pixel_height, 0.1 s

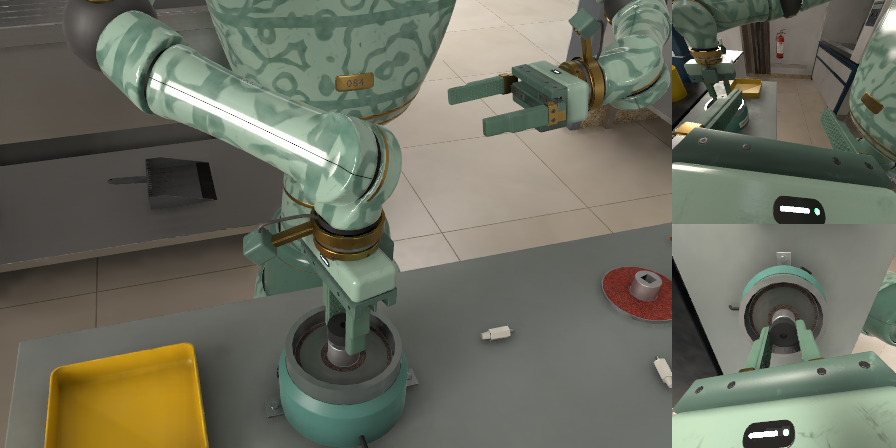R 13 513 490, 0 100 1, -48 0 88, 33. L 172 378 729, -97 14 -21, -19 16 97, 110. Camera 620, 0 61 80, 100 -1 0

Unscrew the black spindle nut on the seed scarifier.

R344326111499443500467 L474109241
